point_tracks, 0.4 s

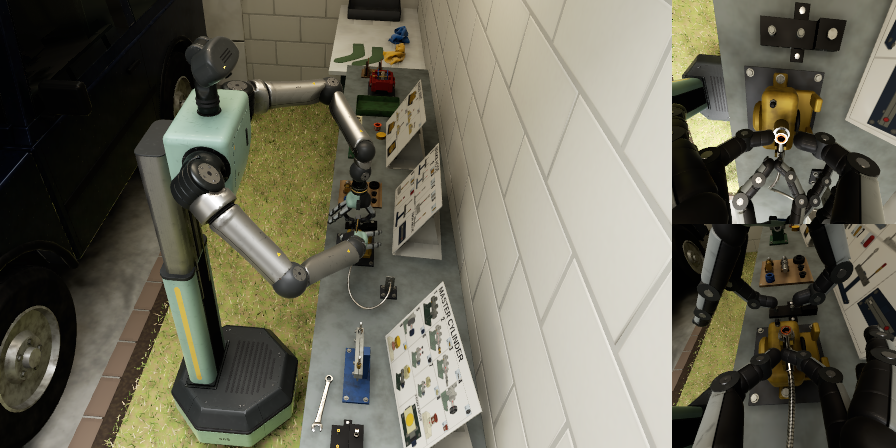R 70 46 1912, 4 -14 99, 100 7 -3, 0, tips 0 -12 144, 23 91 138, 0 3 145, -23 91 138. L 81 -8 1957, -2 76 65, 100 6 -4, 19, tips 0 19 129, 23 -102 129, 0 -17 131, -23 -103 129. Base. Camera 1398, 3 -76 -65
0: (353.6, 241.2, 1.793)
1: (351.2, 235.2, 1.912)
2: (356.6, 235.6, 1.911)
3: (0.000, -0.012, 0.144)
4: (0.023, 0.091, 0.138)
5: (0.000, 0.003, 0.145)
6: (-0.023, 0.091, 0.138)
10: (357.8, 195.8, 1.879)
11: (361.4, 221.2, 1.956)
12: (351.2, 220.5, 1.958)
13: (0.000, 0.019, 0.129)
14: (0.023, -0.102, 0.129)
15: (0.000, -0.017, 0.131)
16: (-0.023, -0.103, 0.129)
base: (0.000, 0.000, 0.000)

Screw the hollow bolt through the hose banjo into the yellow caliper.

0: (353.5, 241.8, 1.795)
1: (351.1, 236.0, 1.914)
2: (356.4, 236.4, 1.914)
3: (0.000, -0.011, 0.144)
5: (0.000, 0.002, 0.145)
10: (369.6, 184.9, 1.946)
11: (372.5, 209.9, 2.023)
12: (362.6, 209.3, 2.024)
16: (-0.023, -0.102, 0.129)
